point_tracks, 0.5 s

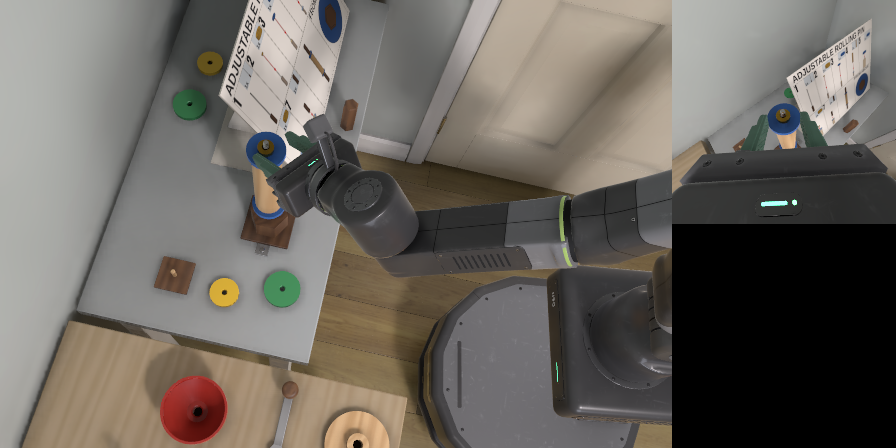R -81 -101 882, -56 -39 72, 76 -58 28, 46. Camera 1132, 8 -34 -94
0: (324.5, 180.3, 0.795)
1: (257.8, 163.5, 0.873)
2: (295.2, 137.5, 0.891)

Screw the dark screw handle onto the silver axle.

0: (359.1, 144.4, 0.793)
1: (306.4, 136.3, 0.893)
2: (348.4, 120.9, 0.907)
